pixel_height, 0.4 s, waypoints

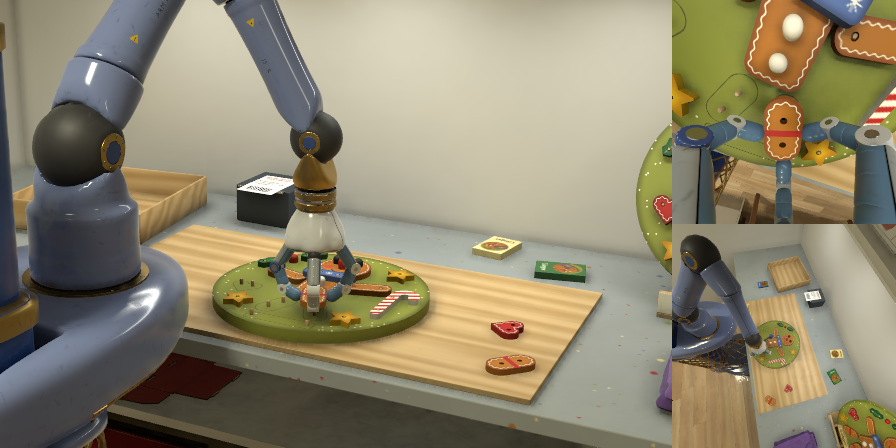R -22 603 1511, 0 100 0, 86 0 -51, 42, tips 0 -31 132, 25 14 132, -24 14 132. Base. Camera 650, 0 30 95, 100 -2 0

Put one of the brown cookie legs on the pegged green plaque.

R314306043500496500499t500501500i499500500m501500499 B500500500
